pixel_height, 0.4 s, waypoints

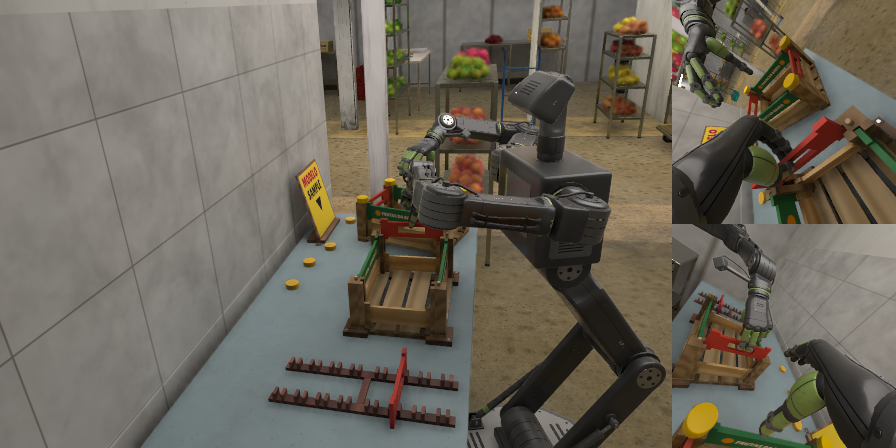R 233 528 1614, -28 91 -30, -63 -41 -66, 96, tips 15 -12 123, 21 106 124, 4 106 125, -13 107 122, -28 104 102. L 188 612 1439, -26 96 8, -25 1 -97, 4, tips 15 -36 124, 23 -55 125, 6 -55 126, -10 -42 56, -22 -41 51. Base. Camera 804, -3 39 92, 100 7 0

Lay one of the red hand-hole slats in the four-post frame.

R417176276 L411229168501501499496t501485495i498508497m499507496r500500500l500500500 B500500500
